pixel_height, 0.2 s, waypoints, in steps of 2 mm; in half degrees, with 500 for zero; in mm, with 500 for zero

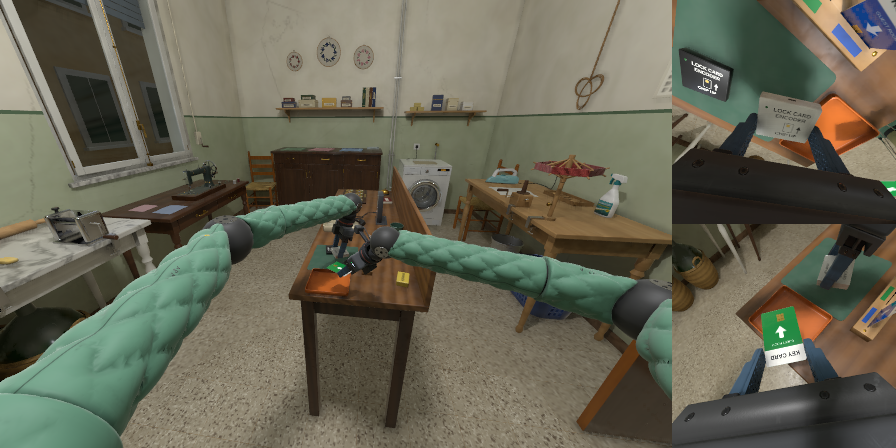R 38 461 671, -47 75 47, 70 0 72, 53. L 6 501 869, -25 97 -7, 28 0 -96, 70. Camera 1382, 0 40 92, 100 0 0

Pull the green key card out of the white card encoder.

R346269458499496500494 L337251433500518500491
